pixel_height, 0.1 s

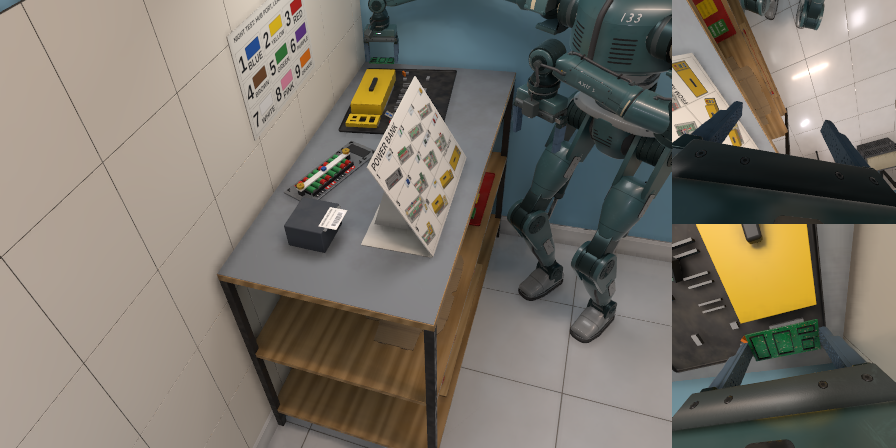R 48 966 1907, 0 100 1, -96 0 29, 93. L 383 822 1129, 0 100 0, 55 0 -84, 110. Base. Camera 1044, -9 68 73, 99 13 0

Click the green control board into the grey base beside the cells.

R379058099499508500494 L535136223
